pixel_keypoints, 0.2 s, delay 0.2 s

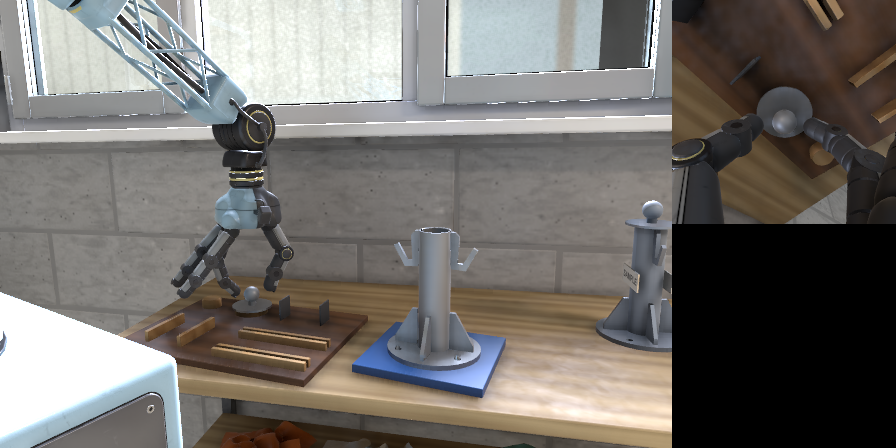R -153 106 960, 2 98 18, -92 9 -39, 42, tips 0 -34 176, 30 122 160, 0 31 178, -30 125 157. Camera 340, -2 -98 -18

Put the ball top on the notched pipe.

R412502503428596500402602506t500508500i500503498m500492500r500500500
